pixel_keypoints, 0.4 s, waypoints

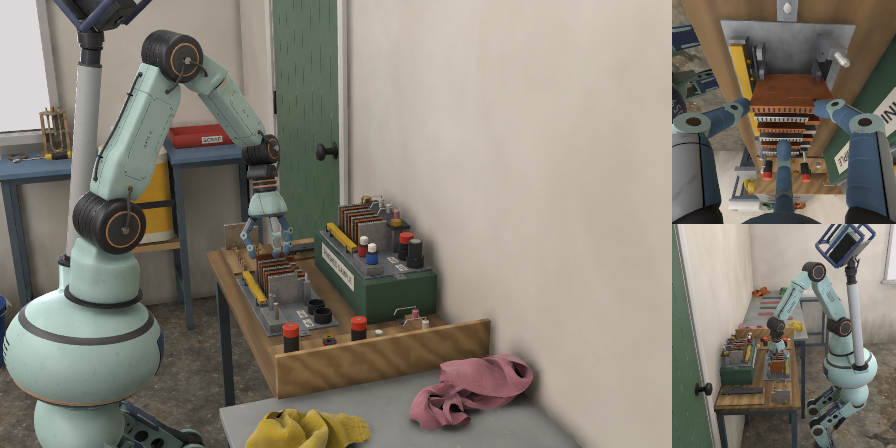R -156 69 1912, 11 99 6, 98 -10 -19, 67, tips 0 -49 146, 38 22 147, -27 16 145. Base. Camera 782, -1 -94 -33

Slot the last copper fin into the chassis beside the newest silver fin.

R431473502422548501450544502t500508499i493490498m500500500
